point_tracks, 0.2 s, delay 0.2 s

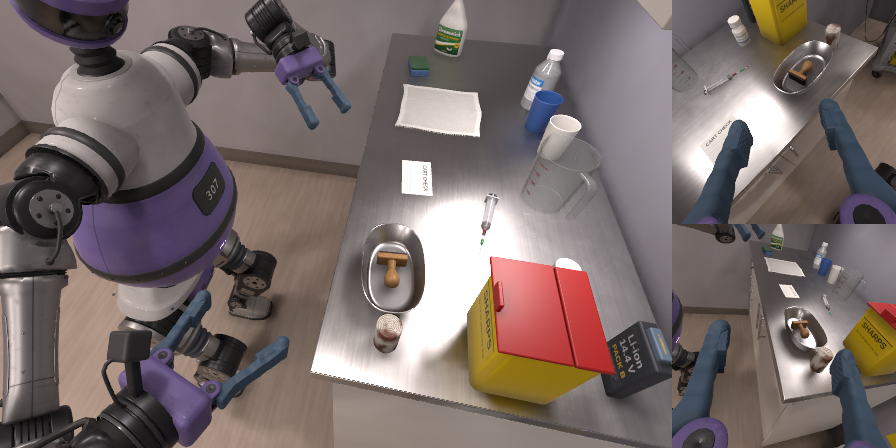R -114 120 423, 46 -45 76, 87 40 -29, 100. L -16 -219 705, 54 84 7, -73 51 -45, 69. Camera 639, 0 -64 -77
0: (151.6, 411.6, 0.332)
1: (199.4, 301.2, 0.441)
2: (280.3, 350.1, 0.406)
10: (293.4, 58.0, 0.697)
11: (309.5, 119.9, 0.685)
12: (343.3, 103.1, 0.725)

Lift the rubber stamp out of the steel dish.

0: (151.6, 412.1, 0.332)
1: (199.3, 301.5, 0.440)
2: (280.3, 350.3, 0.406)
10: (303.8, 89.5, 0.658)
11: (331.2, 153.4, 0.672)
12: (351.8, 133.9, 0.713)
